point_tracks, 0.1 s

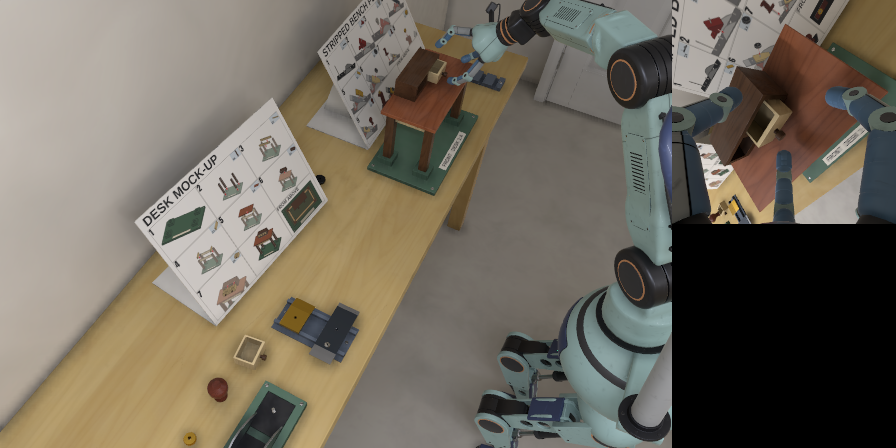R 285 -397 1449, -61 18 77, 64 69 34, 87, tips 0 -52 147, 45 26 147, -44 26 147. Base. Camera 1167, 1 -59 -80
0: (492.2, 38.7, 1.356)
1: (439.4, 42.3, 1.431)
2: (464.8, 76.6, 1.467)
3: (0.000, -0.052, 0.147)
4: (0.045, 0.026, 0.147)
5: (-0.044, 0.026, 0.147)
base: (0.000, 0.000, 0.000)

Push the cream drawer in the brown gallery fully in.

0: (492.5, 35.6, 1.365)
1: (440.0, 39.2, 1.439)
2: (465.3, 73.6, 1.476)
5: (-0.044, 0.027, 0.147)
